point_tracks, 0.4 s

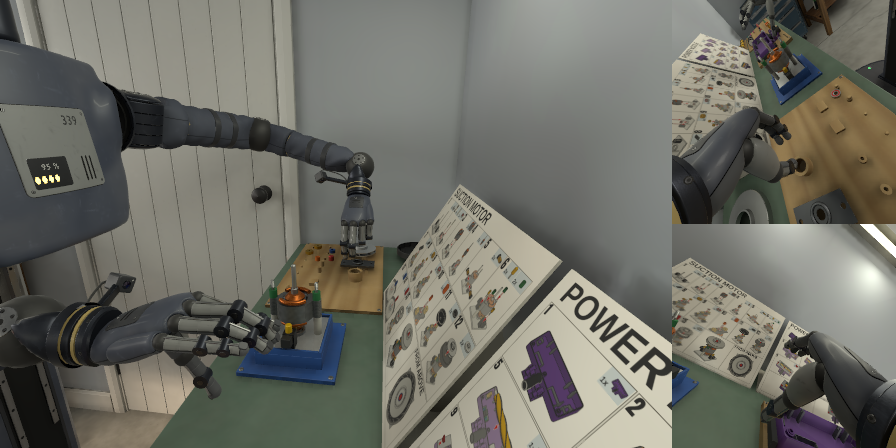R -108 151 369, 77 60 19, 63 -71 -32, 96, tips 15 -12 123, 21 106 124, 4 106 125, -13 107 122, -28 104 102. L 35 66 814, 1 96 27, 14 -27 95, 30, tips 15 -24 124, 24 -69 125, 6 -69 125, -10 -40 66, -21 -39 60. Base. Camera 372, -1 -96 -28
0: (142.5, 298.0, 0.346)
1: (211.2, 387.4, 0.387)
2: (267.6, 327.0, 0.350)
3: (0.015, -0.012, 0.123)
4: (0.021, 0.106, 0.124)
5: (0.004, 0.106, 0.125)
6: (-0.013, 0.107, 0.122)
7: (-0.028, 0.104, 0.102)
10: (349.4, 201.9, 0.782)
11: (350.2, 246.5, 0.838)
12: (348.2, 253.5, 0.790)
13: (0.015, -0.024, 0.124)
14: (0.024, -0.069, 0.125)
15: (0.006, -0.069, 0.125)
16: (-0.010, -0.040, 0.066)
17: (-0.021, -0.039, 0.060)
base: (0.000, 0.000, 0.000)

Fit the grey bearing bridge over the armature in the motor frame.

0: (142.5, 298.0, 0.346)
1: (211.1, 387.5, 0.387)
2: (267.6, 327.1, 0.350)
10: (356.1, 205.6, 0.864)
11: (356.5, 245.8, 0.921)
12: (355.0, 252.3, 0.873)
